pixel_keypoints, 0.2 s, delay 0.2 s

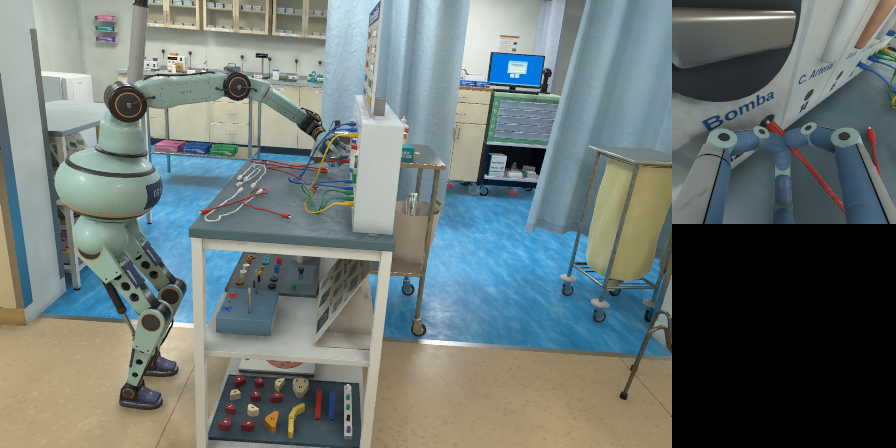R 28 -240 1928, 56 68 -47, -83 40 -39, 1, tips 0 -6 129, 9 4 133, -9 4 133. Base. Camera 1336, 7 -94 -33

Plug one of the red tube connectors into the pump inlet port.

R489378499508405499507406501t500504498i486494490m514494489 B500500500
